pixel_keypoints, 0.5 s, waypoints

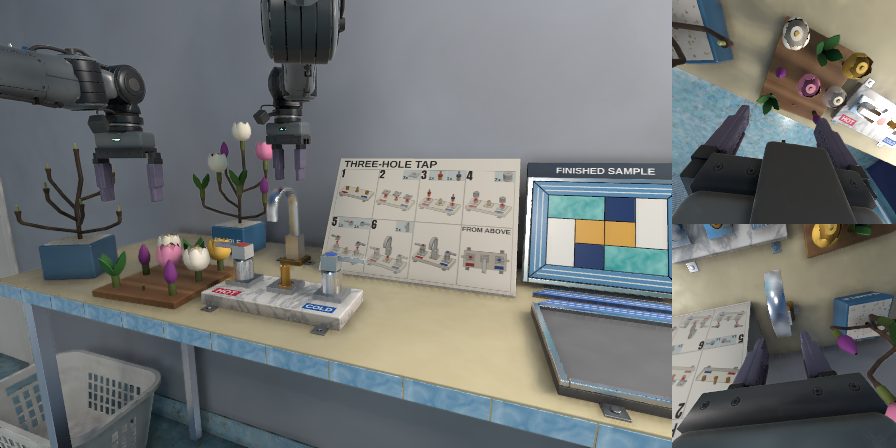R -113 -119 846, 1 97 23, -93 -8 36, 46. L -411 -58 698, 0 98 20, 100 2 -9, 94. Base. Camera 275, 0 -98 -20

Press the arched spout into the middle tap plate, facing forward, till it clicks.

R451376512465450511443449511
